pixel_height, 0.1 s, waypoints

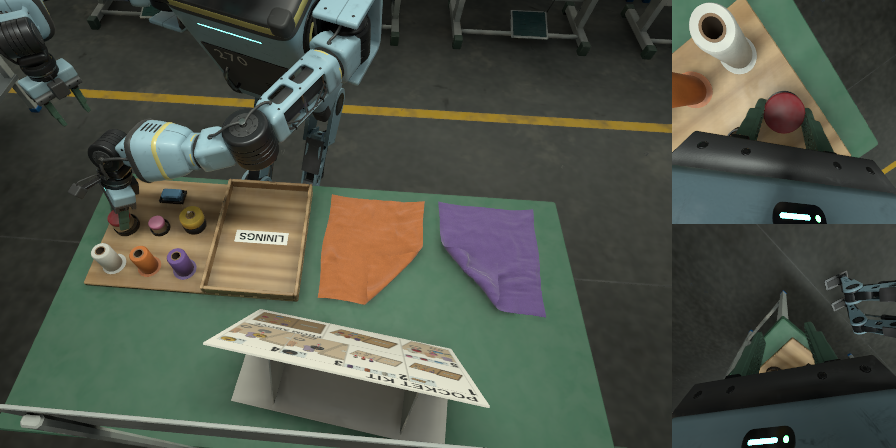R -657 738 779, 1 100 -1, 65 0 76, 56. L -532 861 549, -28 94 -21, -59 1 80, 49. Base. Camera 920, 0 85 52, 100 0 0

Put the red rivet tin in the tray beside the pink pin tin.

R073112182500500500500 L122218045500500500497 B500500500
